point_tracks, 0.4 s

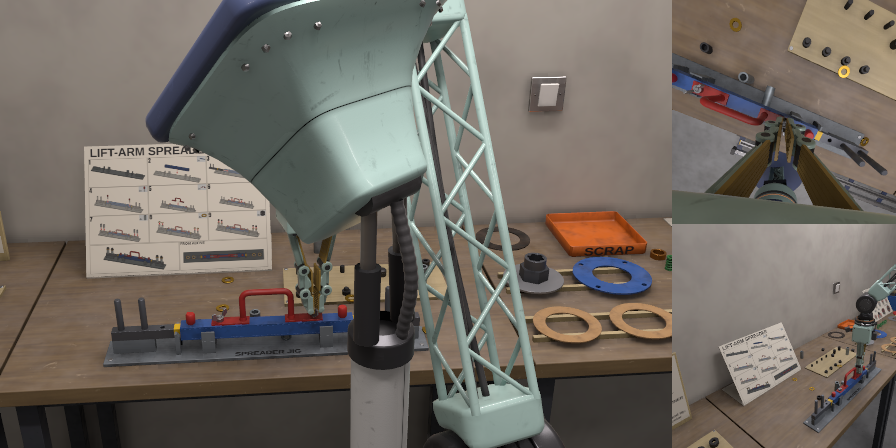R -43 144 1518, 0 91 42, 94 -14 30, 6. Base. Camera 869, 0 -91 -42
0: (311.8, 242.2, 1.467)
1: (306.1, 299.8, 1.514)
2: (319.2, 297.4, 1.522)
base: (0.000, 0.000, 0.000)

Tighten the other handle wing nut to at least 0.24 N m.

0: (311.7, 241.9, 1.466)
1: (305.8, 297.0, 1.522)
2: (319.6, 299.3, 1.513)
